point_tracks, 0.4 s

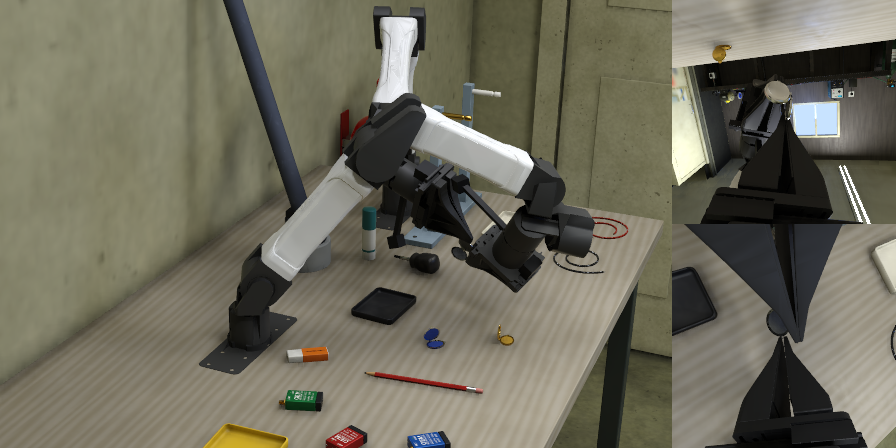R 222 59 1838, -20 48 85, 68 -56 47, 3. L 214 21 1837, 79 51 -34, 61 -54 58, 0. Camera 1686, 0 -92 -39
0: (494.0, 223.7, 1.736)
1: (466.2, 262.8, 1.833)
2: (474.8, 254.8, 1.844)
10: (406.0, 199.2, 1.878)
11: (468.5, 232.8, 1.842)
12: (462.0, 239.5, 1.831)

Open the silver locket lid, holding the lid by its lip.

0: (493.9, 223.8, 1.736)
1: (466.7, 262.3, 1.834)
2: (474.2, 255.3, 1.843)
10: (405.9, 199.4, 1.878)
11: (470.2, 231.2, 1.846)
12: (460.1, 241.4, 1.828)
